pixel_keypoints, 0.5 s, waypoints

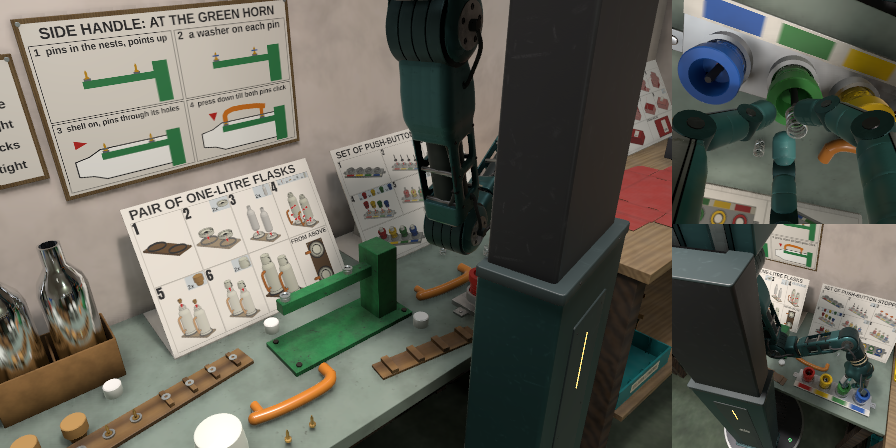R 440 12 1135, 6 89 44, -91 23 -35, 17, tips 0 -16 152, 15 9 152, -16 9 152. Base. Camera 1391, -5 -90 -44

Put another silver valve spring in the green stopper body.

R703447511701519509691524511t500499499i498499499m502499499 B500500500
